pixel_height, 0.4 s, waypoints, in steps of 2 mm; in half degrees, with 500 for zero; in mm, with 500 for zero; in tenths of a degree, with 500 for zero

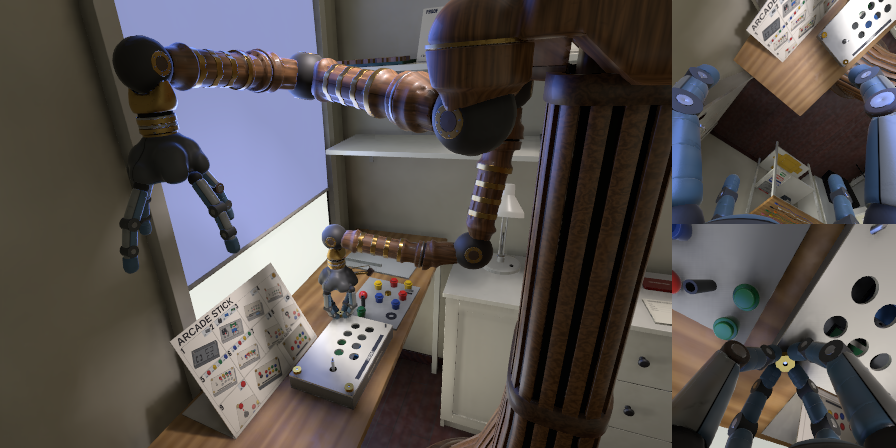R -42 803 1118, 0 100 0, -66 0 -76, 19, tips 0 -18 179, 20 0 179, 0 21 179, -19 0 178. L -290 272 635, 0 100 0, 47 0 88, 195, tips 0 110 179, 110 0 179, 0 -110 179, -110 0 179. Base. Camera 1722, -3 39 92, 100 7 0

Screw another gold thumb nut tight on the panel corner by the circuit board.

R339310459501596500486t500508496i487501493m499487493r511500494 L184234725 B500500500
